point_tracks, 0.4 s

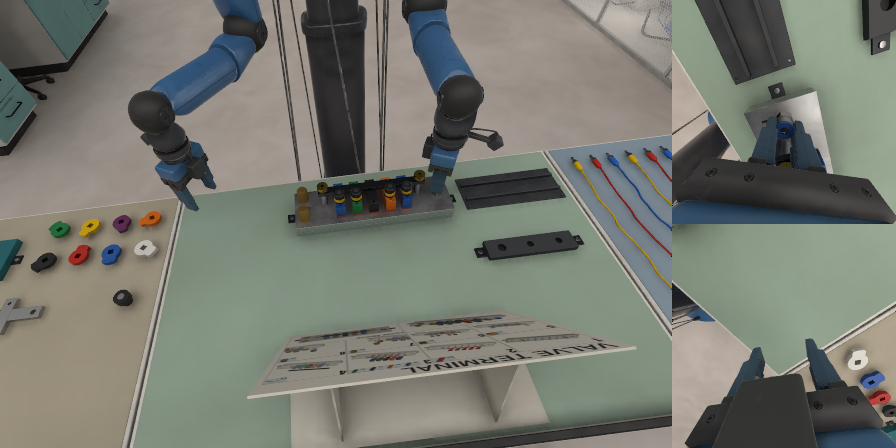R -316 -69 795, 7 59 80, -39 76 -52, 60. L 237 -95 792, 6 60 80, -38 75 -53, 23. Base. Camera 659, -7 -59 -80
0: (176.7, 154.7, 0.698)
1: (209.5, 181.4, 0.816)
2: (189.1, 205.9, 0.774)
10: (447.4, 141.4, 0.696)
11: (434.9, 188.5, 0.781)
12: (439.0, 175.8, 0.803)
base: (0.000, 0.000, 0.000)

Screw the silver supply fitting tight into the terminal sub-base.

0: (177.0, 154.3, 0.698)
1: (209.8, 181.1, 0.816)
2: (189.4, 205.6, 0.774)
10: (448.0, 140.9, 0.697)
11: (427.9, 184.7, 0.790)
12: (448.3, 178.3, 0.797)
